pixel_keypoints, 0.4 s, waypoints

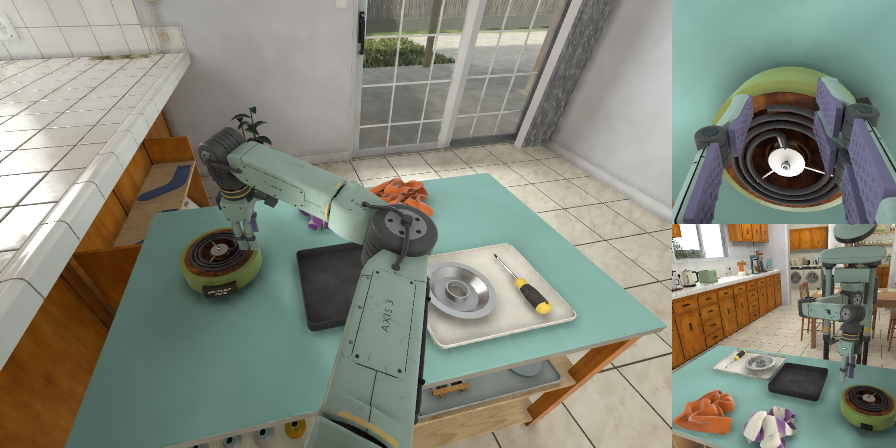R -209 27 751, 0 66 75, -6 75 -66, 46. Base. Head -22 40. Camera 643, 0 -77 -64

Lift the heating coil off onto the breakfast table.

R366454539387500521372526516 B500500500
